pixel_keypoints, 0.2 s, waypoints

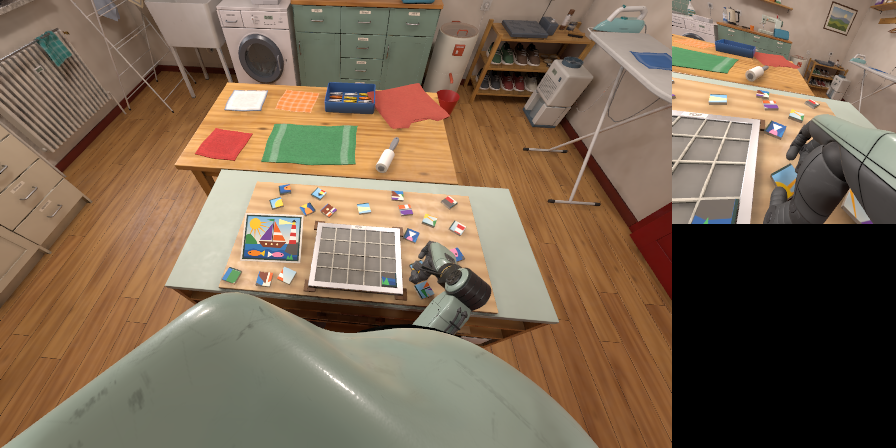R 253 131 814, -31 40 86, 48 -72 51, 28, tips 22 23 129, 22 89 131, 8 52 89, -13 48 80. Base. Head 46 55. Camera 796, 0 -57 -82

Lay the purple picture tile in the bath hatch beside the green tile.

R629534516600551531608542516t500500500i500500500m500501499r500500500 B500500500 E500500
